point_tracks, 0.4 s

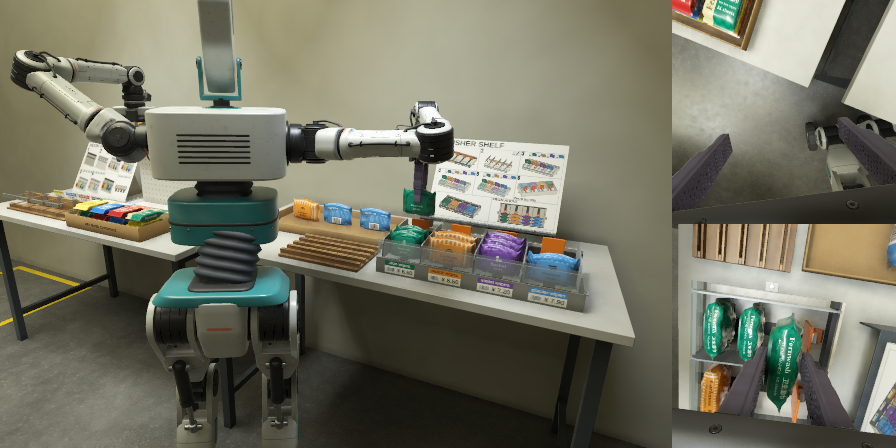R 261 -85 1378, -1 95 30, 44 -27 86, 40. L -651 -221 1471, -2 95 30, 100 -1 8, 128. Base. Camera 531, 2 -95 -30
0: (421.2, 157.6, 1.342)
1: (415.8, 197.9, 1.353)
2: (421.1, 193.8, 1.404)
10: (135.7, 120.1, 1.435)
11: (162.8, 157.0, 1.477)
12: (117.1, 156.8, 1.466)
base: (0.000, 0.000, 0.000)

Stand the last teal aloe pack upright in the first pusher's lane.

0: (421.0, 161.7, 1.347)
1: (415.7, 201.8, 1.358)
2: (420.8, 197.8, 1.407)
10: (135.7, 120.3, 1.436)
11: (162.7, 157.1, 1.477)
12: (117.1, 156.9, 1.466)
